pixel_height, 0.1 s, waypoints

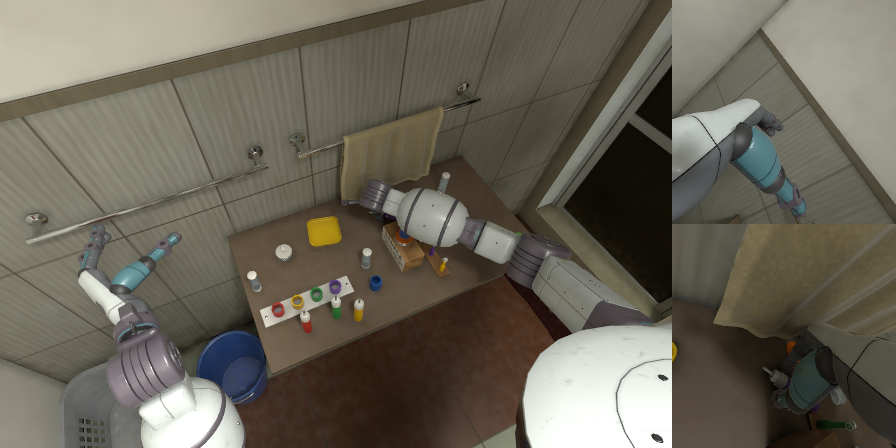R 140 1080 807, 16 99 -4, 20 1 98, 20, tips 22 30 154, 23 87 155, 9 54 93. L -378 582 381, 11 10 99, 99 -3 -11, 119, tips 21 13 152, 30 -130 154, 6 -130 154. Base. Camera 1106, -2 82 57, 100 2 0

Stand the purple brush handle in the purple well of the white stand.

R380212022500501500489t500508500i501490500m500500500 L134237525 B500500500
